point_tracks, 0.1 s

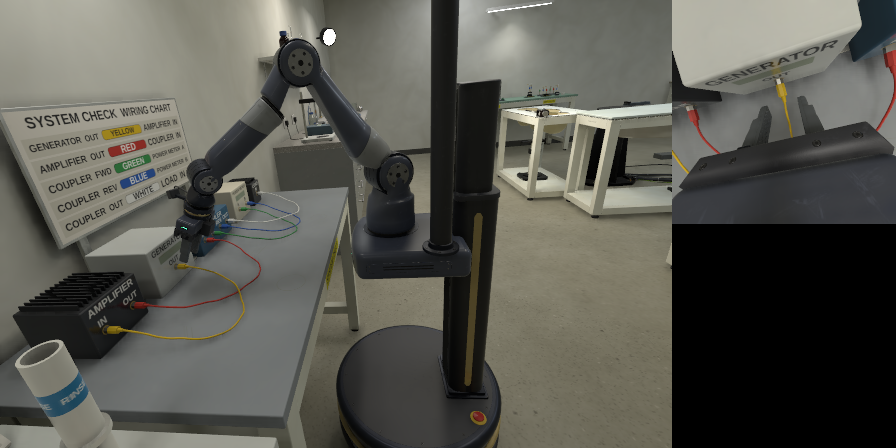R -388 76 867, -35 84 41, 11 -40 91, 40. Base. Camera 444, -10 -92 -38
0: (196.2, 213.1, 0.817)
1: (182.2, 257.5, 0.839)
2: (194.1, 246.6, 0.894)
base: (0.000, 0.000, 0.000)

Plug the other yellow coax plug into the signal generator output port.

0: (205.7, 198.8, 0.798)
1: (189.4, 246.3, 0.812)
2: (204.3, 233.2, 0.882)
